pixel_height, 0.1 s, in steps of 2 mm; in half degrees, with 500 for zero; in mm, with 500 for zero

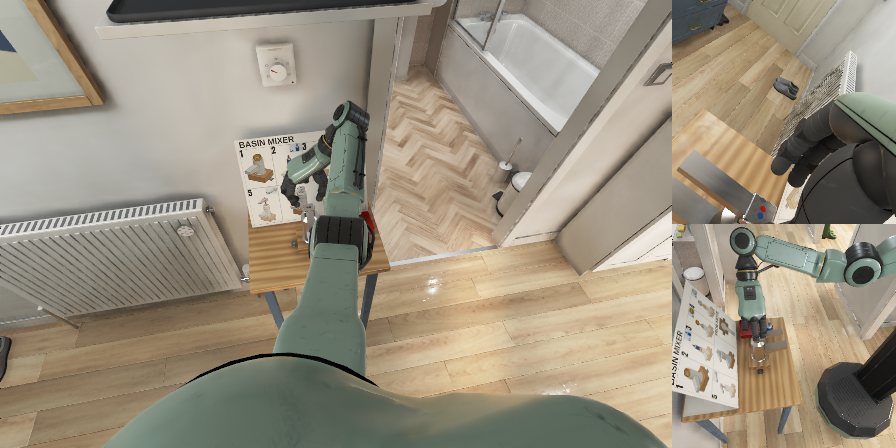R -81 683 612, 0 100 0, -98 0 -19, 46, tips 20 24 149, 30 89 150, 8 89 150, -13 48 80. Camera 1758, 0 80 61, 100 0 0

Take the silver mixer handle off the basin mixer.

R307198535500500500501t500500500i501500500m500500500r500501500
